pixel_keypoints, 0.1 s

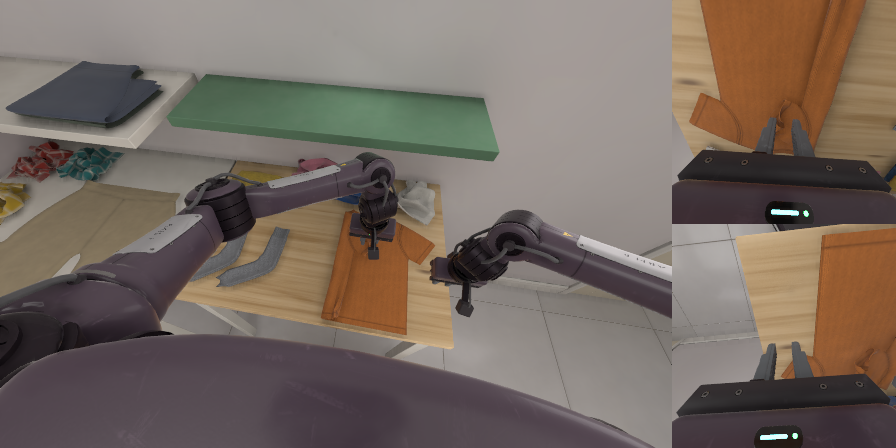R 282 151 656, 2 41 91, -98 -15 9, 22. L 95 50 715, 3 43 90, -98 -15 10, 22. Base. Head 10 56. Camera 726, 0 -56 -83

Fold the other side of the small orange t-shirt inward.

R626547544615569536596564536 L536498501 B500500500 E501500
